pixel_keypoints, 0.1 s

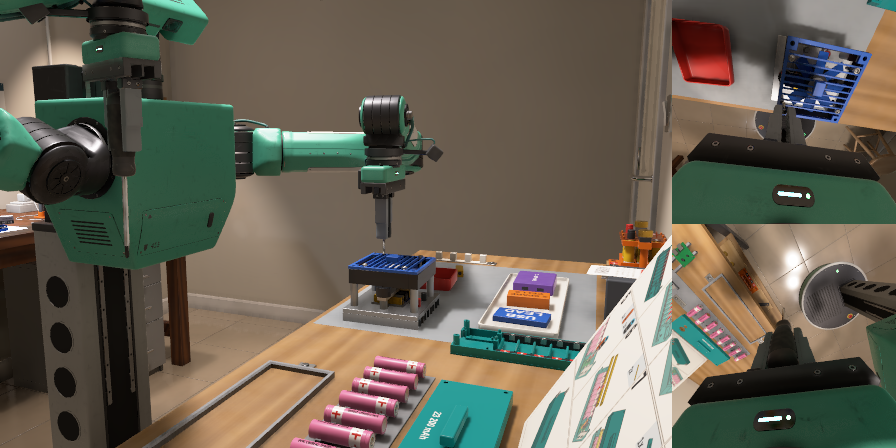R -259 -101 703, 0 99 15, -71 -11 69, 29. L 87 14 1049, 1 99 15, -41 14 -90, 7. Base. Camera 309, -1 -99 -15

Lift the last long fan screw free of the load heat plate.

R284224500293376514285375486 L547418501544516504548514498 B500500500
